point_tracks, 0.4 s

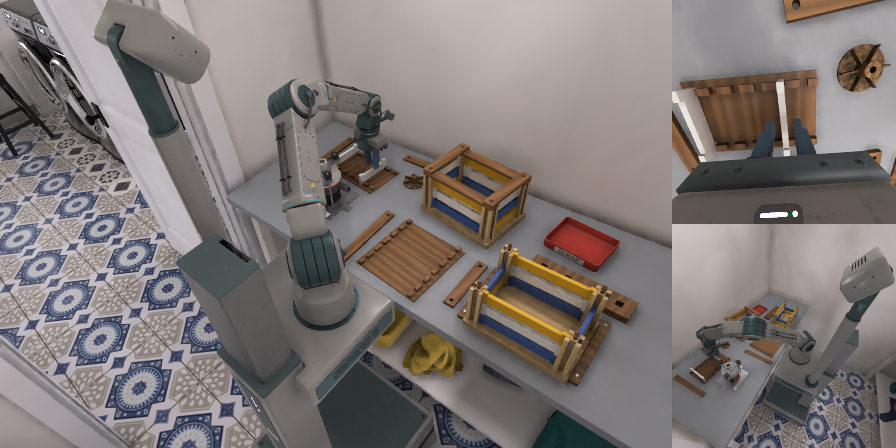R 123 -207 1516, 13 71 69, 66 46 -60, 26. Base. Camera 975, -13 -71 -69
0: (368.7, 132.0, 1.433)
1: (366.6, 159.6, 1.530)
2: (376.1, 164.7, 1.502)
base: (0.000, 0.000, 0.000)

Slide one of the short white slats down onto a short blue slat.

0: (369.2, 139.4, 1.452)
1: (367.1, 166.2, 1.549)
2: (376.5, 171.3, 1.522)
